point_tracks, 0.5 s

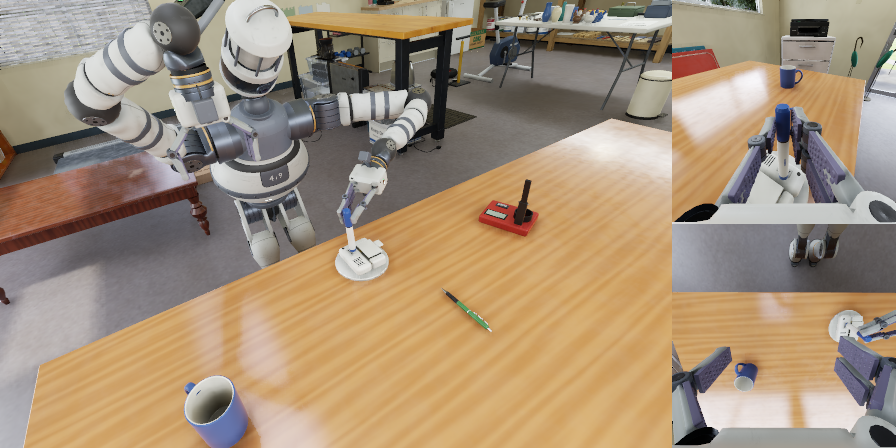R -218 -108 646, 10 80 59, 87 -36 34, 120. L 32 -23 812, -43 76 -48, -88 -22 43, 19. Camera 1360, -10 -80 -59
0: (199.5, 103.0, 0.575)
1: (183.3, 178.2, 0.622)
2: (255.6, 155.8, 0.670)
10: (367.5, 178.2, 0.870)
11: (341.2, 211.7, 0.821)
12: (355.9, 215.0, 0.804)

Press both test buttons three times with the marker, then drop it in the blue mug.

0: (197.6, 103.7, 0.572)
1: (190.0, 177.7, 0.618)
2: (244.9, 159.7, 0.662)
10: (364.5, 168.0, 0.839)
11: (337.5, 200.5, 0.784)
12: (349.3, 204.2, 0.773)
